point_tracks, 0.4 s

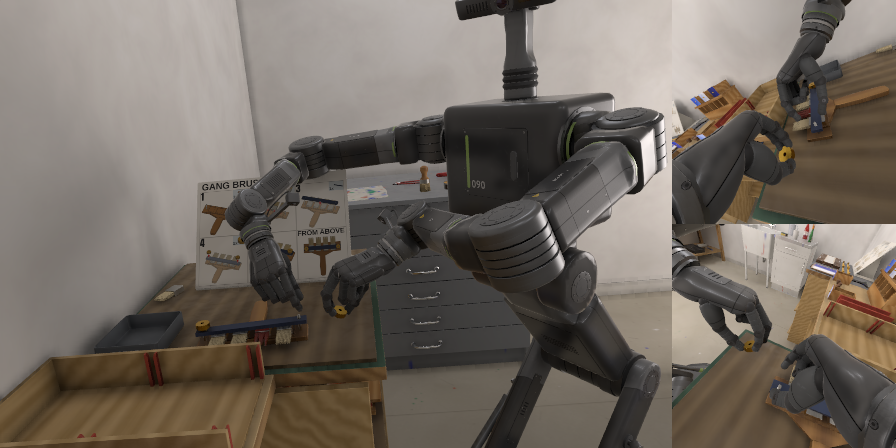R -76 152 983, 49 84 24, 5 25 -97, 21, tips 15 22 124, 15 71 125, 6 43 74, -10 40 66, -21 39 60. L 9 161 948, -27 91 31, 89 12 43, 17, tips 15 -31 124, 23 -61 125, 6 -64 126, -10 -43 56, -22 -42 51. Base. Camera 473, -10 -96 -25
0: (265.3, 249.7, 0.954)
1: (297.2, 295.0, 1.003)
2: (296.7, 303.1, 0.963)
3: (0.015, 0.022, 0.124)
4: (0.015, 0.071, 0.125)
5: (0.006, 0.043, 0.074)
6: (-0.010, 0.040, 0.066)
7: (-0.021, 0.039, 0.060)
10: (357.4, 250.8, 0.911)
11: (347.9, 306.8, 0.955)
12: (330.9, 305.9, 0.940)
13: (0.015, -0.031, 0.124)
14: (0.023, -0.061, 0.125)
15: (0.006, -0.064, 0.126)
16: (-0.010, -0.043, 0.056)
17: (-0.022, -0.042, 0.051)
base: (0.000, 0.000, 0.000)

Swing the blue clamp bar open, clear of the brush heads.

0: (265.4, 251.3, 0.955)
1: (297.3, 296.5, 1.004)
2: (296.8, 304.7, 0.964)
3: (0.016, 0.021, 0.124)
4: (0.015, 0.072, 0.125)
6: (-0.011, 0.040, 0.066)
10: (357.3, 250.7, 0.911)
11: (344.5, 306.5, 0.952)
12: (334.3, 305.9, 0.943)
13: (0.016, -0.048, 0.119)
14: (0.022, -0.054, 0.123)
15: (0.006, -0.053, 0.121)
16: (-0.011, -0.043, 0.056)
